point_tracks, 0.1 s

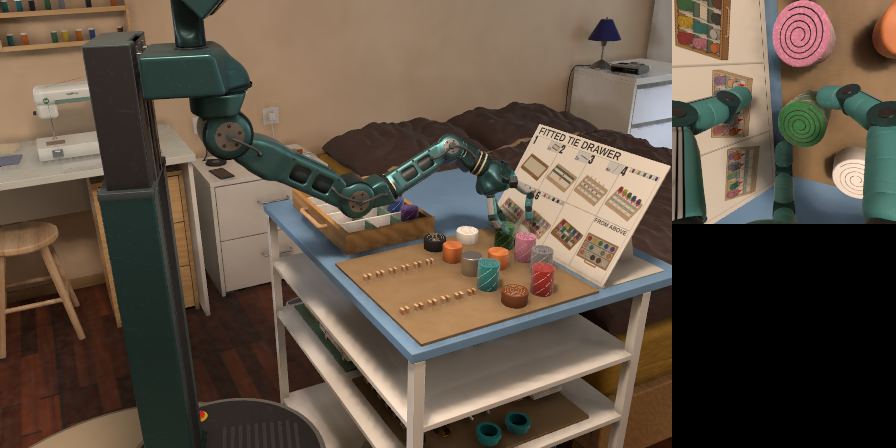R 438 -9 1627, 44 85 28, -88 35 33, 66, tips 0 -41 153, 36 21 153, -36 21 153. Base. Camera 724, -3 -92 -39
0: (492.6, 177.3, 1.593)
1: (527.6, 213.1, 1.613)
2: (494.1, 225.3, 1.641)
3: (0.000, -0.041, 0.153)
4: (0.036, 0.021, 0.153)
5: (-0.036, 0.021, 0.153)
base: (0.000, 0.000, 0.000)

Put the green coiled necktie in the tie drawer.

0: (492.4, 179.1, 1.595)
1: (527.3, 214.8, 1.615)
2: (493.9, 226.9, 1.643)
3: (0.000, -0.042, 0.153)
